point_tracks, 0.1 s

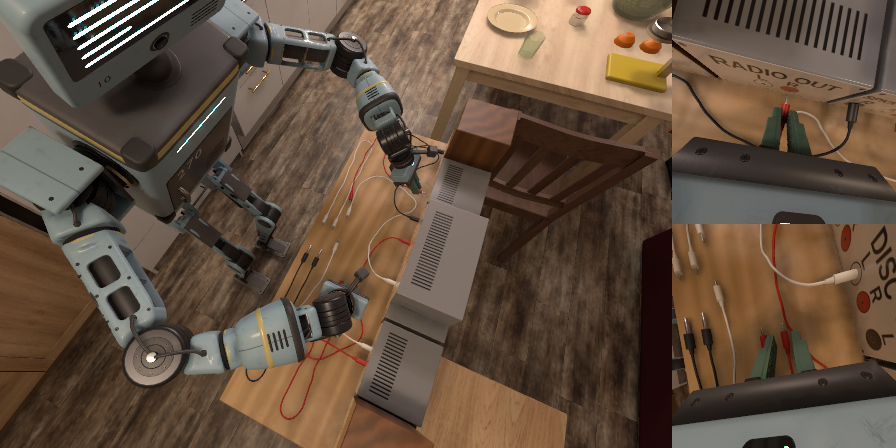R 40 176 810, 23 -2 97, 90 39 -20, 22. L 249 -111 937, 48 56 67, -41 82 -39, 10. Base. Camera 844, -2 -44 -90
0: (340.5, 300.7, 0.693)
1: (342.8, 285.1, 0.814)
2: (357.2, 291.8, 0.806)
10: (402.5, 160.2, 0.856)
11: (413.8, 191.1, 0.931)
12: (416.7, 183.5, 0.943)
base: (0.000, 0.000, 0.000)

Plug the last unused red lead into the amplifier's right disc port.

0: (340.6, 300.7, 0.693)
1: (342.9, 285.0, 0.814)
2: (357.2, 291.8, 0.805)
10: (403.1, 160.5, 0.856)
11: (414.9, 190.1, 0.933)
12: (416.8, 185.1, 0.940)
